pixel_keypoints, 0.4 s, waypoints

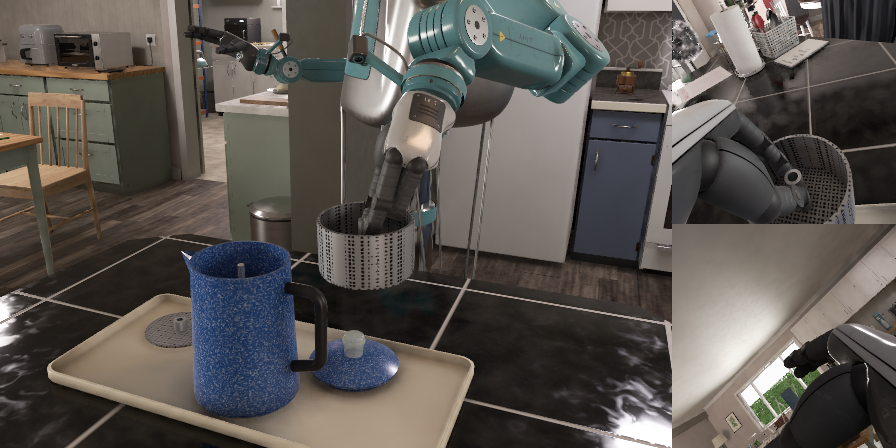R -312 -437 1464, -63 13 -77, -69 -55 48, 96, tips 15 -12 123, 21 106 124, 4 106 125. L 34 0 607, -38 87 30, -2 -34 94, 2, tips 15 -36 124, 15 -60 126, 7 -44 63. Base. Camera 448, 0 -94 -34

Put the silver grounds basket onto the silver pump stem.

R406233500 L505308548462464548460471557t501492497i501508498m500500499
